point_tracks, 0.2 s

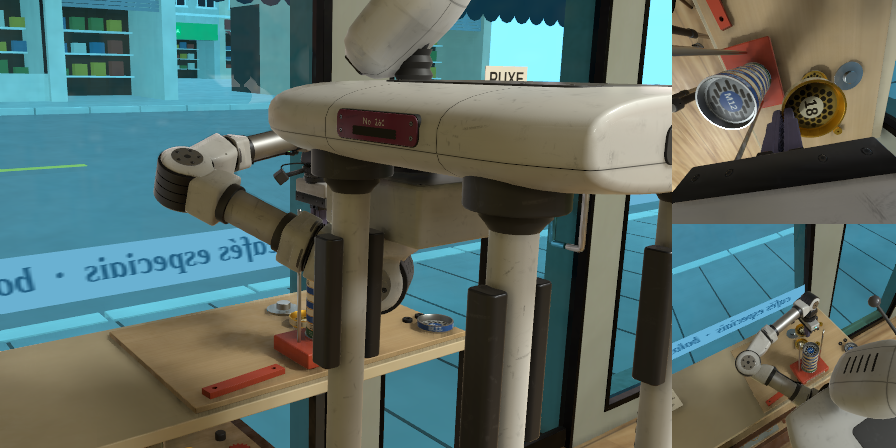R -37 28 1502, -2 98 21, -58 -18 79, 4. Base. Camera 583, 1 -98 -21
0: (318.3, 179.9, 1.476)
1: (320.8, 237.4, 1.492)
2: (314.5, 235.2, 1.511)
base: (0.000, 0.000, 0.000)

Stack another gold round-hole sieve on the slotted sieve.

0: (323.6, 171.2, 1.428)
1: (325.7, 230.5, 1.445)
2: (320.1, 228.7, 1.461)
